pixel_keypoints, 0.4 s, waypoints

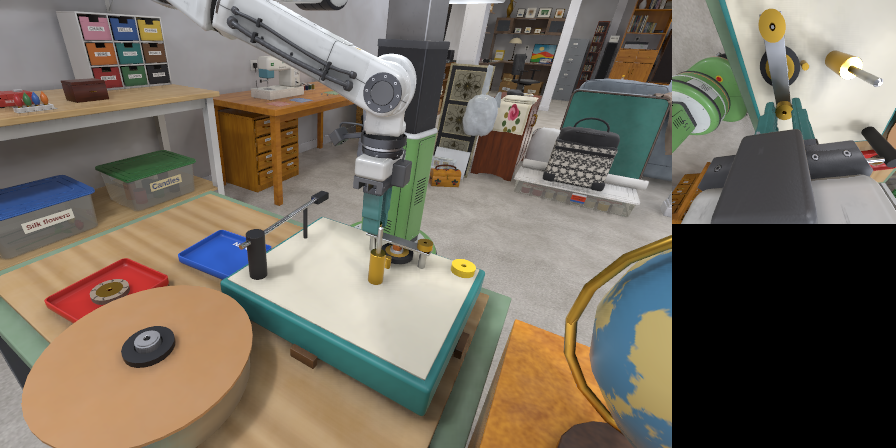R 68 -3 607, -4 88 47, -49 40 -78, 24. Base. Camera 1208, 4 -88 -47

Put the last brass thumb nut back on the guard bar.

R545399503540495488536502518 B500500500
